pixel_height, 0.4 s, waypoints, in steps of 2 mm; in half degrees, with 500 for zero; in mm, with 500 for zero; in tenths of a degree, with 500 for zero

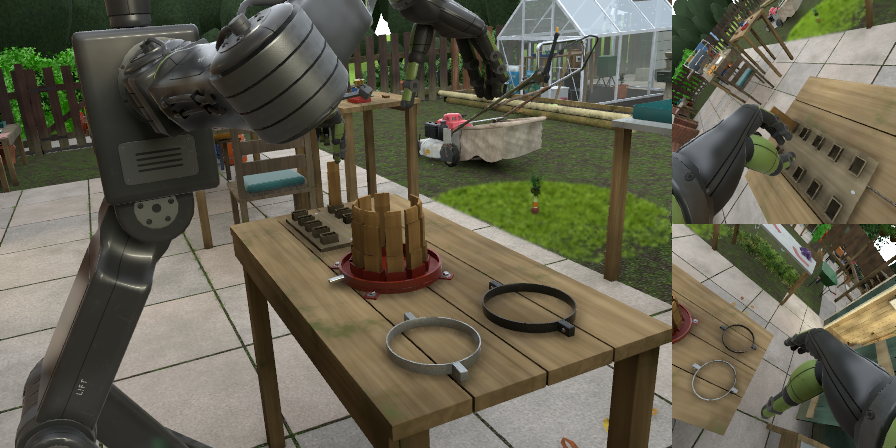R 140 100 787, 0 100 0, 92 0 39, 96, tips 15 -12 123, 21 106 124, 4 106 125, -13 107 122, -28 104 102. L -18 319 1458, 0 100 3, -11 3 -99, 18, tips 15 -30 124, 23 -63 125, 6 -63 125, -10 -40 66, -21 -39 59. Base. Camera 1286, -2 32 95, 100 8 0

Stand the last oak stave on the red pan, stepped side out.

R446093593500500500500 L333151475501446500501t500501500i500500500m500500499r500500500l500500500 B500500500
